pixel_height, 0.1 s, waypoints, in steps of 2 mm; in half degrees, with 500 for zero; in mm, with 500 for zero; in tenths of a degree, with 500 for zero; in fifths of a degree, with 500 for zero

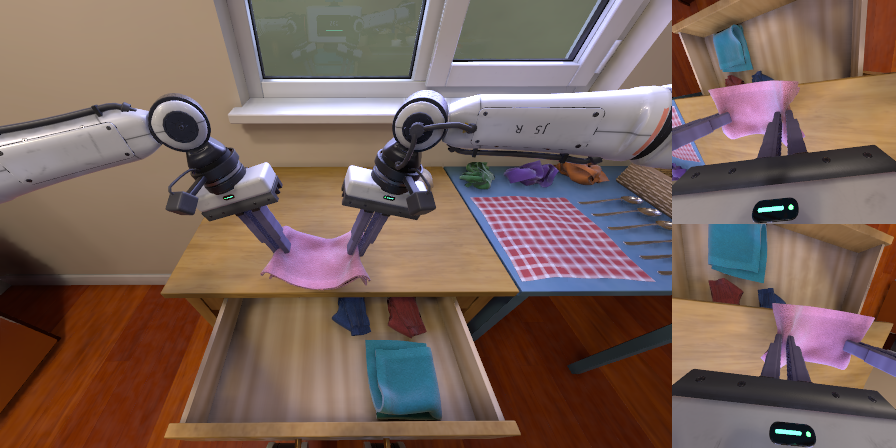R 41 365 297, -25 97 0, -97 -25 0, 10. L -110 361 298, 33 94 0, -94 33 0, 9. Base. Head 0 45. Camera 1286, 0 71 71, 100 0 0

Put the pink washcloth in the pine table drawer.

R345260461500500499497 L266259464500501499497 B500500500 E500502
